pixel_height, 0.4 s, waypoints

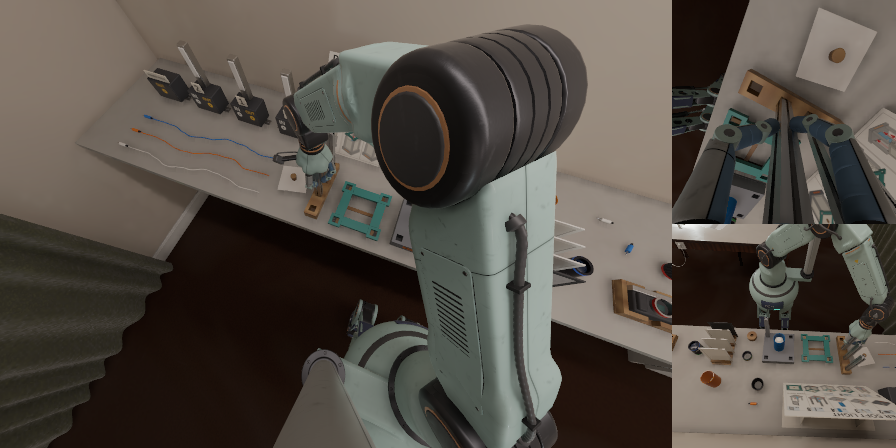R -57 582 371, 0 100 1, 36 -1 93, 16, tips 0 -14 145, 15 7 146, -16 7 146. Base. Camera 702, 0 93 36, 100 0 0

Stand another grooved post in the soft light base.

R325172180500500500485t500509495i483492491m517494491 B500500500
